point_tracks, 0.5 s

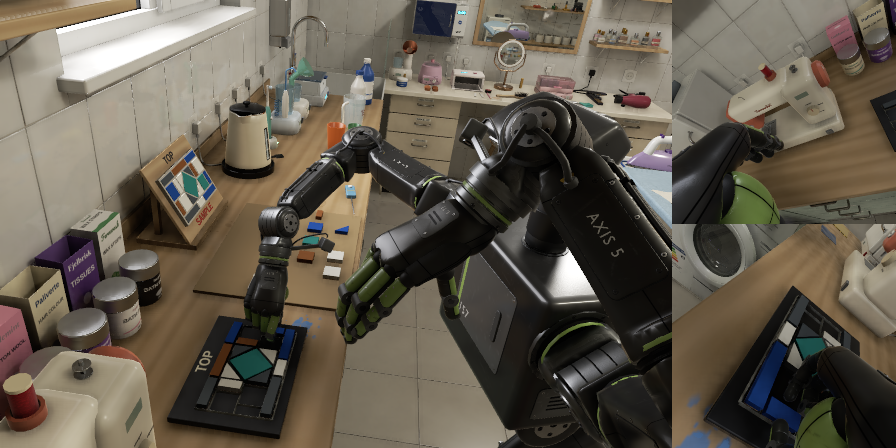R -124 219 1043, -6 86 50, -12 49 -86, 10, tips 18 30 107, 18 65 108, 6 44 72, -10 40 63, -21 39 58. L 68 94 545, -7 87 48, 98 -3 20, 96, tips 15 12 123, 21 -106 124, 4 -106 125, -13 -107 122, -28 -104 102. Base. Camera 725, 7 -87 -48
0: (273.7, 283.6, 0.983)
1: (275.0, 326.7, 1.055)
2: (271.7, 336.5, 1.030)
3: (0.018, 0.030, 0.107)
4: (0.018, 0.065, 0.108)
5: (0.006, 0.044, 0.072)
6: (-0.010, 0.040, 0.063)
7: (-0.021, 0.039, 0.058)
10: (416.2, 212.1, 0.487)
11: (450.8, 308.7, 0.557)
12: (346.1, 316.4, 0.533)
13: (0.015, 0.012, 0.123)
14: (0.021, -0.106, 0.124)
15: (0.004, -0.106, 0.125)
16: (-0.013, -0.107, 0.122)
17: (-0.028, -0.104, 0.102)
base: (0.000, 0.000, 0.000)

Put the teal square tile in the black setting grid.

0: (274.3, 278.0, 0.981)
1: (276.8, 318.8, 1.061)
2: (271.3, 334.1, 1.020)
3: (0.016, 0.019, 0.107)
4: (0.017, 0.077, 0.108)
5: (0.006, 0.044, 0.074)
6: (-0.010, 0.040, 0.066)
7: (-0.021, 0.039, 0.060)
10: (416.1, 212.2, 0.487)
11: (450.7, 308.8, 0.557)
12: (346.0, 316.4, 0.533)
